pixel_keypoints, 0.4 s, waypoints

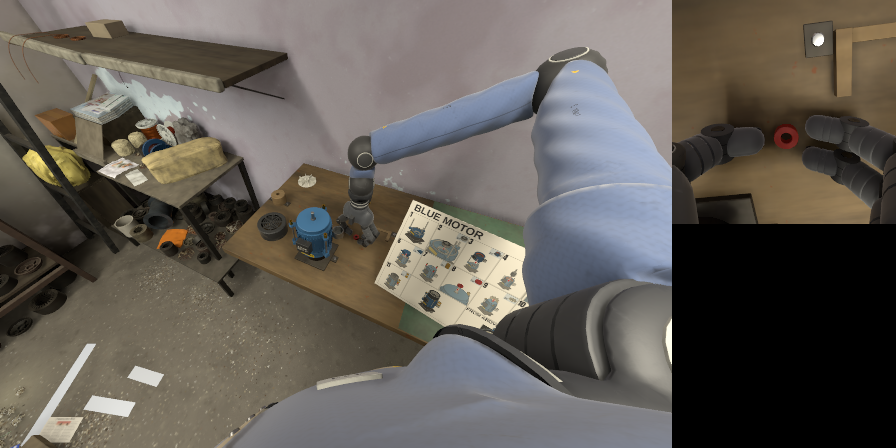R 76 51 882, 0 65 76, 81 44 -38, 33, tips 0 -28 158, 15 27 160, -15 27 160. Base. Head -20 49. Camera 705, 0 -65 -76

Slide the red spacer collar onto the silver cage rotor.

R521487499514514496523522501t500506500i500495500m500495500 E500500
